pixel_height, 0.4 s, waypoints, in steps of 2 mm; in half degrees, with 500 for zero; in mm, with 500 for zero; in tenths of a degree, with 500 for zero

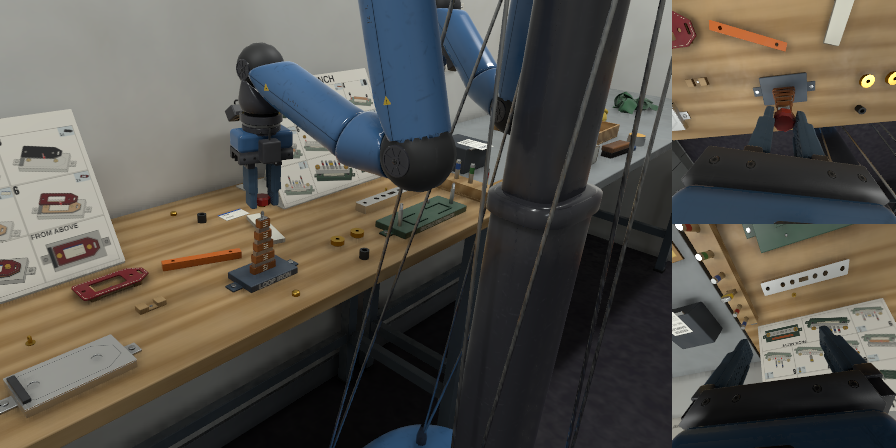R 199 302 1371, -16 97 19, -75 0 -67, 94. L -113 384 928, 0 100 0, 88 0 47, 29. Base. Camera 1380, 2 42 91, 100 -4 0

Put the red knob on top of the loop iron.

R413100539 L262201495500500500496 B500500500
